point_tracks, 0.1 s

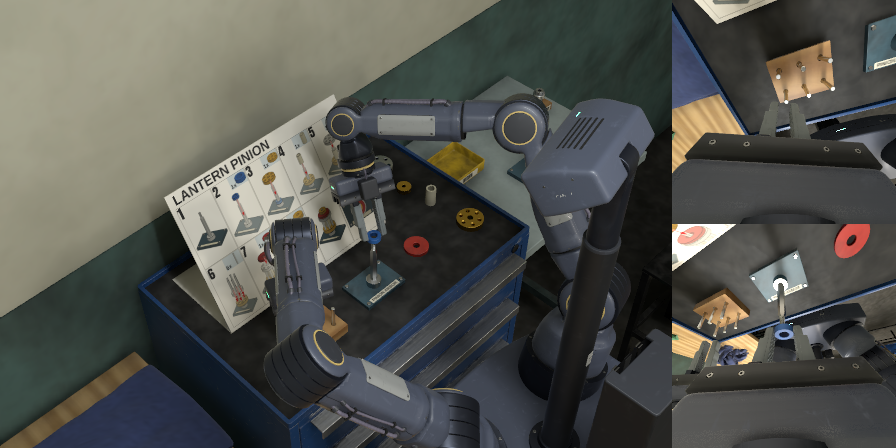R 69 13 1864, 22 92 33, 92 -31 25, 27. L -61 179 1786, 4 69 72, 93 -29 23, 16. Base. Camera 1504, -3 -69 -72
0: (358.0, 170.9, 1.824)
1: (360.2, 233.9, 1.858)
2: (382.7, 226.2, 1.869)
10: (297.1, 278.5, 1.700)
11: (310.8, 318.5, 1.790)
12: (292.1, 324.8, 1.782)
base: (0.000, 0.000, 0.000)

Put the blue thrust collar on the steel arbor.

0: (357.7, 173.6, 1.825)
1: (366.2, 234.4, 1.863)
2: (376.1, 230.9, 1.868)
